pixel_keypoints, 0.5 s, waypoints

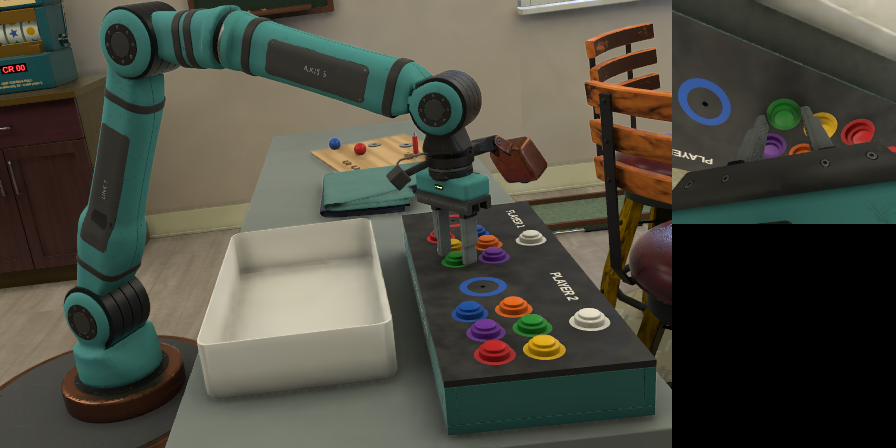R 181 41 1093, 12 94 31, -55 -20 81, 44. Base. Camera 1238, -12 -94 -32

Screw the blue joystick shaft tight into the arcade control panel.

R611390503627510510607502496 B500500500
